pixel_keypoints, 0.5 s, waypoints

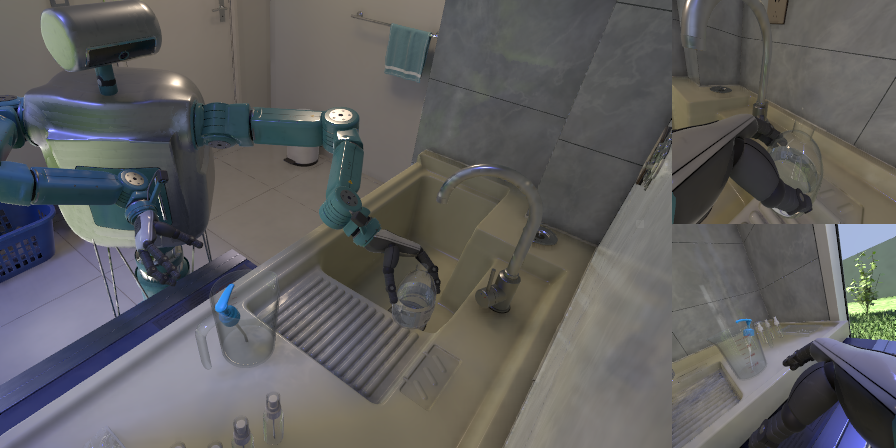R -319 76 900, 80 56 19, -17 52 -84, 96, tips 15 -12 123, 21 101 126, 4 106 126. L 154 133 830, 22 95 -24, -94 14 -32, 76, tips 14 -1 125, 21 -91 126, 4 -93 125. Camera 687, 8 -80 -59

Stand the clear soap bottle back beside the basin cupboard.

R300505500t500500500i500505499m500500500 L596547472612643480638616496t504457494i499528498m501514499
